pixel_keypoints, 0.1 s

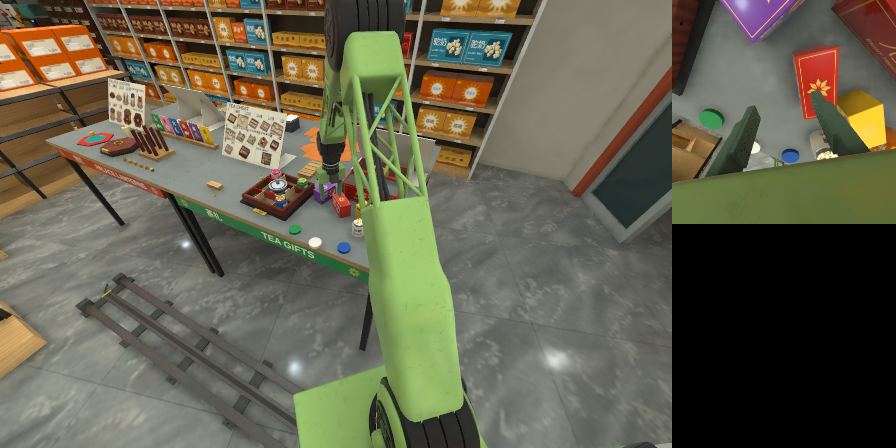R -22 -119 1068, 0 73 69, 91 -27 30, 68. Base. Head -16 43. Camera 746, 0 -73 -69

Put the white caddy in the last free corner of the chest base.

R503430472492470476512463473 B500500500
